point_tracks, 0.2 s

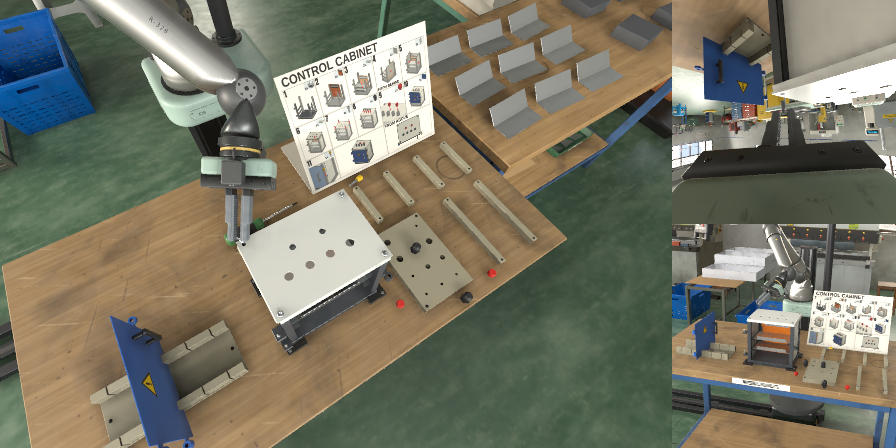R -160 16 545, -4 100 6, 100 4 -1, 9. Base. Camera 750, 2 -47 -88
0: (239.5, 158.8, 0.539)
1: (228.8, 232.1, 0.546)
2: (246.7, 232.8, 0.545)
base: (0.000, 0.000, 0.000)

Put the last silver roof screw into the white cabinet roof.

0: (240.9, 161.6, 0.544)
1: (233.0, 234.2, 0.551)
2: (245.0, 234.7, 0.551)
